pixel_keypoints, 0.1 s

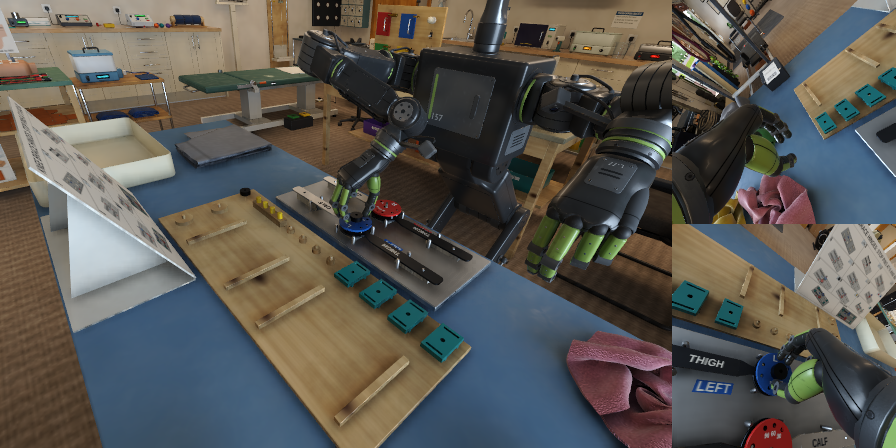R 43 -22 725, -5 83 55, -92 18 -35, 32, tips 15 24 124, 24 70 125, 6 71 125, -10 41 66, -22 39 59. L 269 47 423, -4 84 54, 75 -34 57, 24, tips 15 -27 125, 24 -67 125, 6 -67 125, -10 -40 66, -21 -39 60. Base. Camera 440, 4 -84 -55

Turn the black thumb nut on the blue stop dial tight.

R524407501524478509512490493t500502500i500499500m500498500r500500500l500500500 L752424500717543503702566497t500501500i500500499m500500500r500501500l501500500 B500500500
